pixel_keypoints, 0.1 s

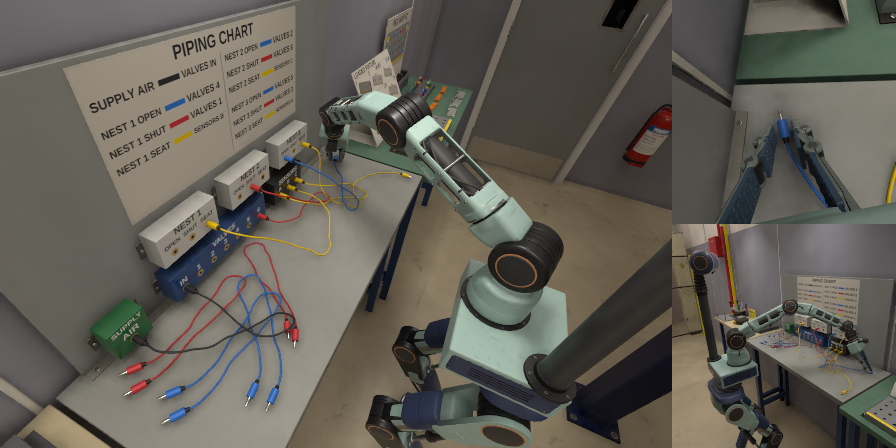R -2 -255 1277, 2 28 96, 98 17 -7, 25. Base. Camera 696, 8 -74 -67

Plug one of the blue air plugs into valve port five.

R498374500494397500503400500 B500500500
